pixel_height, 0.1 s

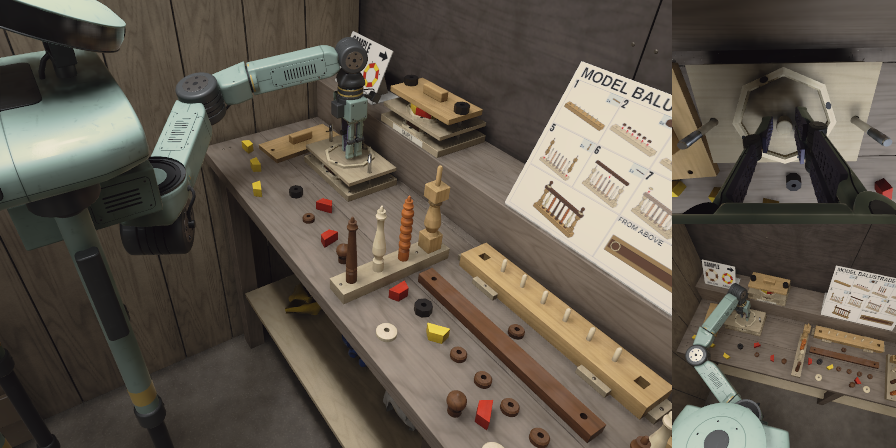R 35 684 1220, 0 100 0, 50 0 -87, 28. Base. Camera 763, 0 61 79, 100 0 0

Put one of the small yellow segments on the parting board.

R346141097500495500507 B500500500
